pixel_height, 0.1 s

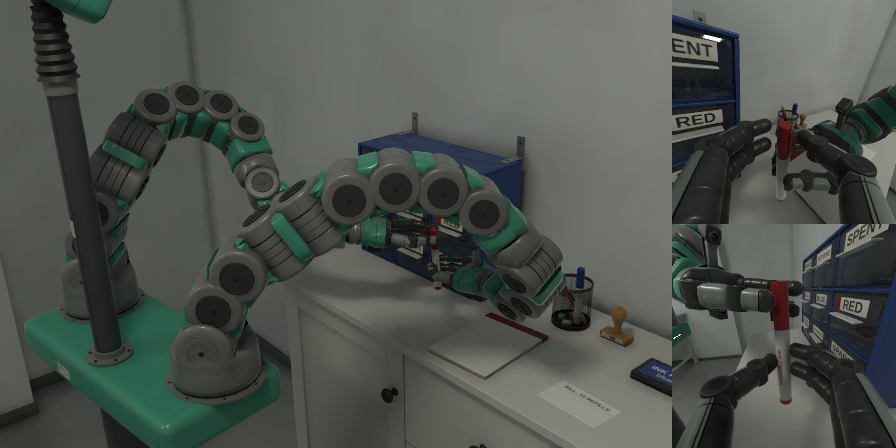R 188 685 1443, -53 11 84, 84 0 54, 10, tips 0 -14 145, 12 13 146, -12 13 146. L 173 623 1457, 99 10 -6, -5 -9 -99, 26, tips 0 22 146, 12 -21 147, -12 -21 147. Camera 820, -2 37 93, 100 5 0

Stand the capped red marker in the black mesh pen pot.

R437264134503499503490t500516493i500487494m500487495 L430236195503498488489t500494500i500506500m500505500
